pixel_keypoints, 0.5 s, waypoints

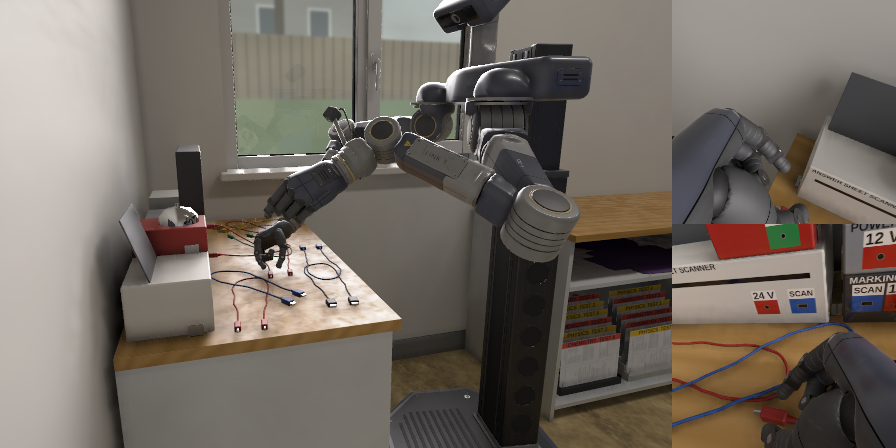R -170 106 1207, 16 83 -54, -98 5 -21, 12, tips 15 28 124, 15 67 125, 6 43 74, -10 40 66, -22 39 60. L -108 -24 864, -61 57 55, 56 -19 81, 18, tips 15 -24 124, 16 -70 125, 6 -43 75, -10 -40 66, -22 -39 60. Base. Camera 1175, 0 -97 -23

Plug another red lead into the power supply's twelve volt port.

R430512499438569499430570501t500507500i500493500m500500500r500500501l500500500 L479419500449477502434483497t500500500i500500500m500500500r500500499l500500500 B500500500
